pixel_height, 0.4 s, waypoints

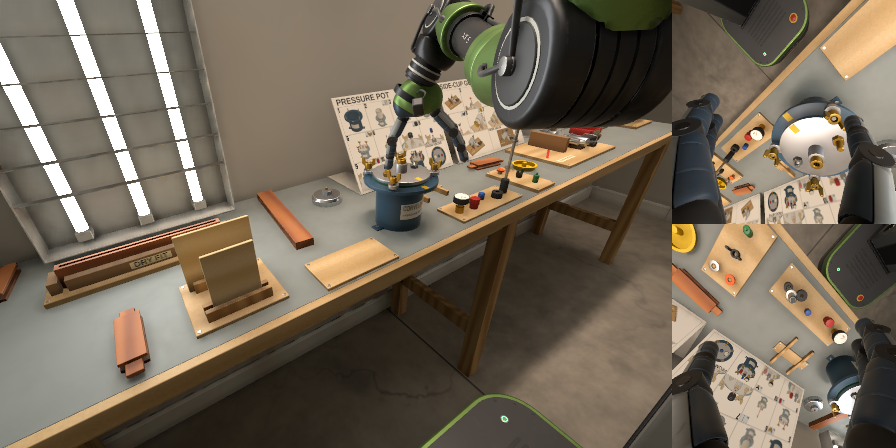R 446 186 903, 0 100 0, -15 0 -99, 126, tips 0 -80 142, 12 79 144, -12 79 144. L 173 222 643, 20 98 -6, -94 21 28, 126, tips 0 75 145, 12 -74 147, -12 -74 147. Base. Camera 428, -2 50 87, 100 4 0

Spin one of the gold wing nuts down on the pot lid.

R506108242t500499500i500500500m500500500 L423166186500500500500t500500500i500500500m500501501 B500500500
